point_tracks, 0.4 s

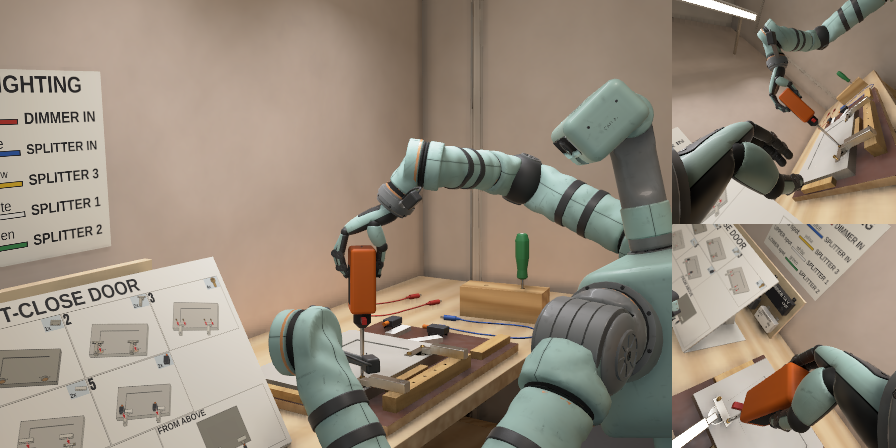R 39 77 1301, -2 100 9, -95 -5 30, 35, tips 0 14 103, 18 59 105, 4 65 105. L -21 181 1123, 1 66 75, 2 75 -66, 22, tips 13 -22 104, 18 -56 105, 4 -57 106. Base. Camera 490, -2 -99 -15
0: (360.8, 196.9, 1.290)
1: (375.3, 271.9, 1.293)
2: (342.7, 269.5, 1.309)
3: (0.000, 0.014, 0.103)
4: (0.018, 0.059, 0.105)
5: (0.004, 0.065, 0.105)
10: (317.3, 301.3, 1.033)
11: (319.8, 364.7, 1.109)
12: (319.7, 339.4, 1.136)
13: (0.013, -0.022, 0.104)
14: (0.018, -0.056, 0.105)
15: (0.004, -0.057, 0.106)
base: (0.000, 0.000, 0.000)

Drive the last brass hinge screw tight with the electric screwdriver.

0: (359.6, 197.0, 1.291)
1: (372.2, 271.0, 1.300)
2: (346.0, 270.6, 1.303)
3: (0.018, 0.027, 0.103)
4: (0.016, 0.056, 0.104)
5: (0.003, 0.057, 0.104)
10: (317.2, 301.4, 1.033)
11: (319.7, 364.9, 1.109)
12: (319.6, 339.5, 1.137)
13: (0.013, -0.022, 0.105)
